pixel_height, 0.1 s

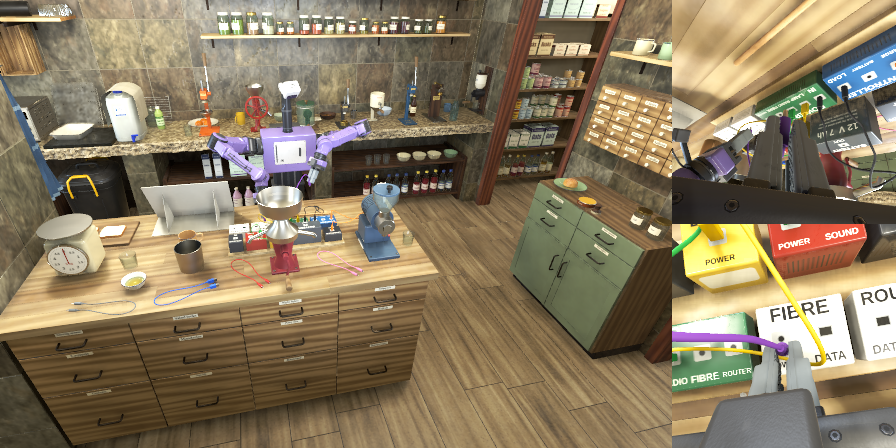R -362 1029 1720, 11 84 -52, -98 0 -21, 10. L -124 905 1896, -35 84 -41, 77 1 -63, 11. Base. Camera 1128, 1 53 85, 100 -1 0

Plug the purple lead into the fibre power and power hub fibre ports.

R263216098499500500490 L310179223500500500489 B500500500
